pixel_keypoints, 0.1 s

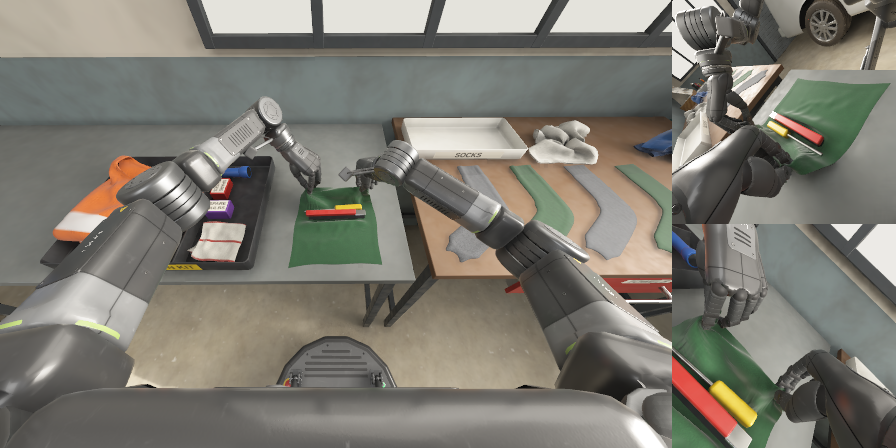R 81 -109 679, -2 51 86, -24 -84 49, 0, tips 18 46 122, 22 57 127, 8 53 126, -13 47 122, -27 49 110. L -88 -112 684, 0 55 83, -92 -32 21, 0, tips 15 -48 121, 23 -58 128, 2 -49 125, -13 -47 122, -28 -49 109. Base. Head 0 52. Camera 559, 0 -57 -82

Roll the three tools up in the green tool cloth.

R531400482526448487525440487t503535477i496470485m497487493r500500500l500500500 L465400478467444487472446487t506466477i495533484m504511494l500499500
